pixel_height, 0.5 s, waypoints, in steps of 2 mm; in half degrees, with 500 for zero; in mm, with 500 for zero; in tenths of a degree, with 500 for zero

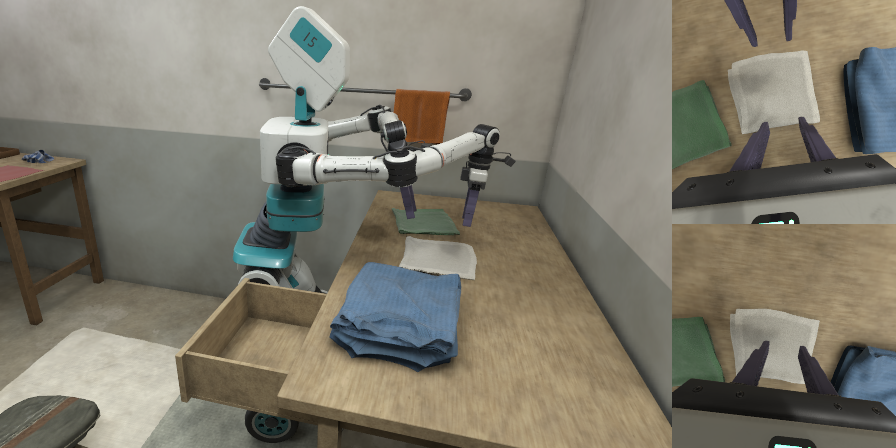R 425 473 1228, -5 100 1, -25 0 -97, 54. L 258 470 1271, 28 96 -8, -26 0 -97, 54. Base. Camera 1432, 1 38 93, 100 -3 0

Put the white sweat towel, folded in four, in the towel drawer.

R466218480500500499500 L410211481500500500500 B500500544
